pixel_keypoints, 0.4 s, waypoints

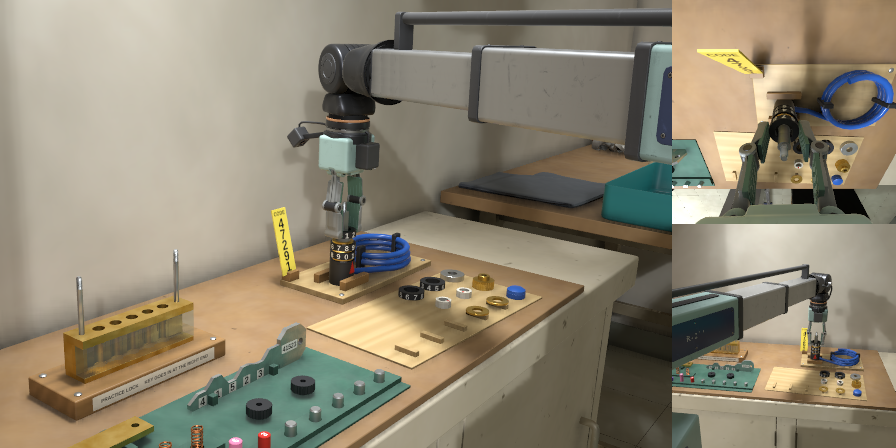R 11 1 1170, -4 96 26, 58 -20 79, 37. Base. Camera 412, 4 -96 -27

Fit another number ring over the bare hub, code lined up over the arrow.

R510388502498512505515502498 B501500500
